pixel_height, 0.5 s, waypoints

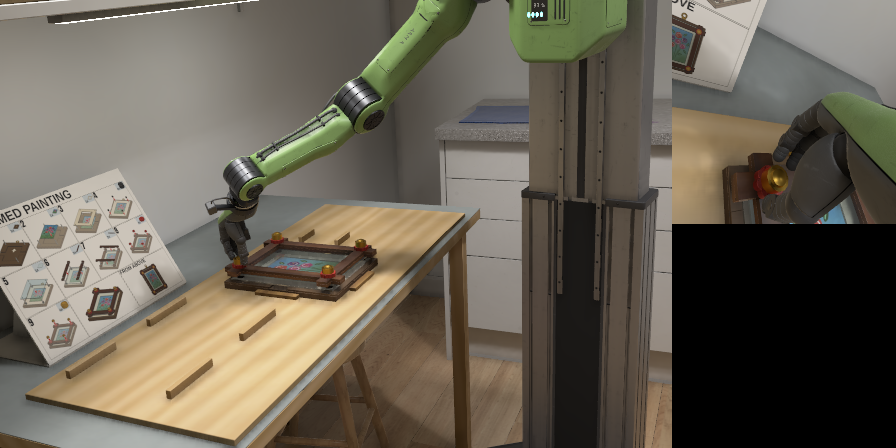R -252 568 1620, 10 99 6, -48 0 88, 33, tips 15 23 124, 24 71 125, 6 71 126, -10 40 66. Base. Camera 648, -2 30 95, 100 7 0

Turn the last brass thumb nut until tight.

R238255079504468495499t500499500i500500500m500500500r500500500 B500500500
